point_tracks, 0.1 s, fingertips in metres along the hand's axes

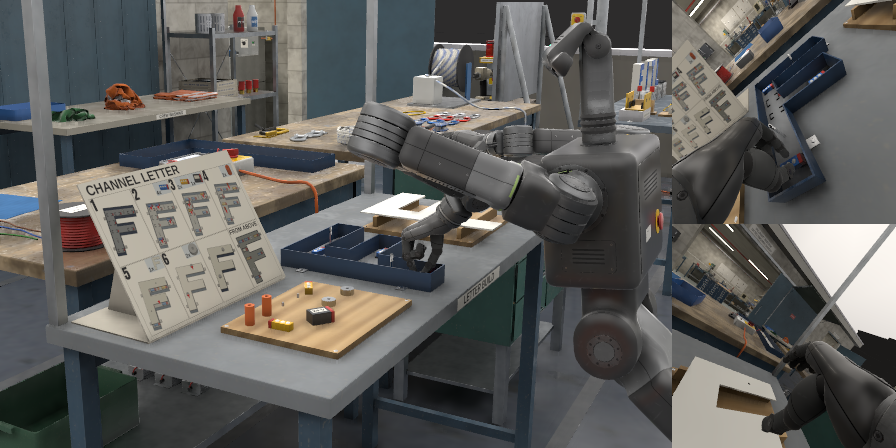R 287 -155 2190, -43 62 66, -50 -77 39, 86, tips 15 -4 124, 21 98 125, 4 97 125, -12 98 122, -28 98 106. L 177 95 1782, -5 96 29, 88 18 -44, 1, tips 15 -36 123, 15 -61 125, 6 -43 69, -10 -40 61, -22 -39 55. Base. Camera 566, 1 -97 -25
0: (471.4, 130.7, 2.111)
1: (458.1, 178.3, 2.169)
2: (435.2, 147.7, 2.211)
3 thumb: (0.015, -0.004, 0.124)
4 index: (0.021, 0.098, 0.125)
5 middle: (0.004, 0.097, 0.125)
6 ring: (-0.012, 0.098, 0.122)
7 little: (-0.028, 0.098, 0.106)
10: (424.1, 213.5, 1.747)
11: (423.9, 269.5, 1.778)
12: (414.7, 267.4, 1.787)
13 thumb: (0.015, -0.036, 0.123)
14 index: (0.015, -0.061, 0.125)
15 middle: (0.006, -0.043, 0.069)
16 ring: (-0.010, -0.040, 0.061)
17 little: (-0.022, -0.039, 0.055)
base: (0.000, 0.000, 0.000)

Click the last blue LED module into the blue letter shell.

0: (471.3, 130.8, 2.111)
1: (458.1, 178.4, 2.169)
2: (435.1, 147.7, 2.211)
4 index: (0.021, 0.097, 0.125)
10: (422.9, 198.5, 1.738)
11: (422.7, 255.0, 1.768)
12: (413.8, 253.1, 1.777)
13 thumb: (0.015, -0.037, 0.123)
14 index: (0.016, -0.058, 0.124)
15 middle: (0.006, -0.044, 0.071)
16 ring: (-0.010, -0.041, 0.063)
17 little: (-0.021, -0.040, 0.057)
